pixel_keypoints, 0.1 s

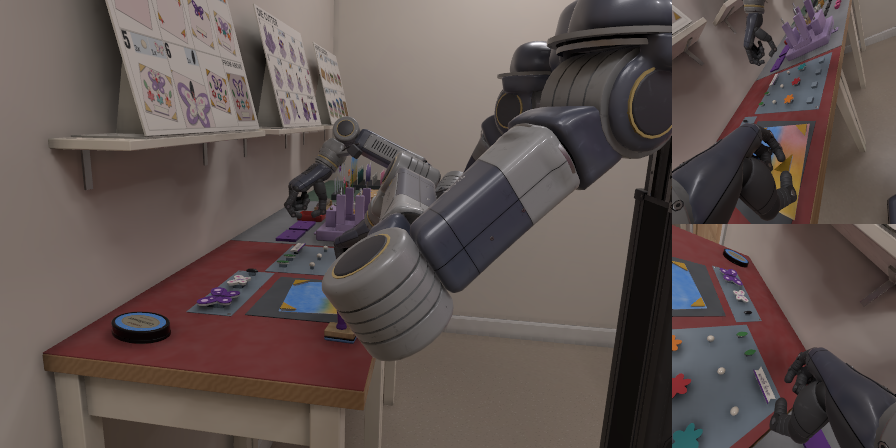R -72 -12 1189, -2 98 21, -91 7 -40, 12, tips 17 28 107, 17 67 108, 6 43 74, -10 40 66, -21 39 59. L 51 109 856, -4 97 26, 53 24 -81, 6, tips 18 -31 107, 19 -61 109, 6 -44 64, -10 -41 57, -21 -40 52. Base. Camera 1144, 1 -98 -22

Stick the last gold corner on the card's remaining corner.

R470418500477491501462492498t500499500i500500500m500500500r500500500l500500500 L530506452530612455523606450t500497498i501506497m500499500r499499499l500500500 B500500500
